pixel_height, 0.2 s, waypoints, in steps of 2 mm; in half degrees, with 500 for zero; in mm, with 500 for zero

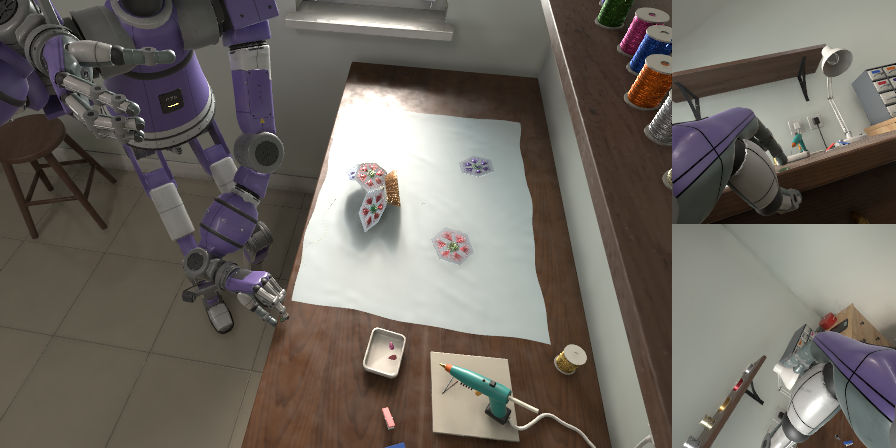R -215 282 437, 99 10 -7, -7 -2 -100, 96, tips 15 -12 123, 21 106 124, 4 106 125, -13 107 122. L -131 844 431, 65 51 -56, -57 82 8, 20, tips 15 -23 125, 15 -71 125, 6 -43 75, -10 -40 66. Camera 1590, -1 78 63, 100 1 0

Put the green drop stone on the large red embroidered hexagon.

R147082654t500500500i500500500m500500500r500500500 L277317372500500500501t500500500i500500500m500500500r500500500
